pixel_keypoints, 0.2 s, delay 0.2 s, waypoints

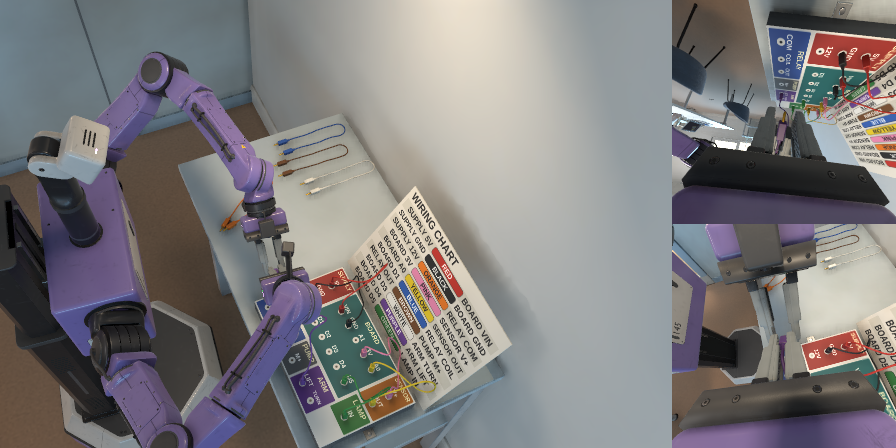R -130 107 1396, -27 -20 94, 95 -24 22, 10. L -139 94 1423, 18 95 25, 94 -24 22, 25. Base. Camera 1454, 6 -53 -84

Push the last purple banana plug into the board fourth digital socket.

R451597498437574499445570498 L426483500445556500428562501 B500500500
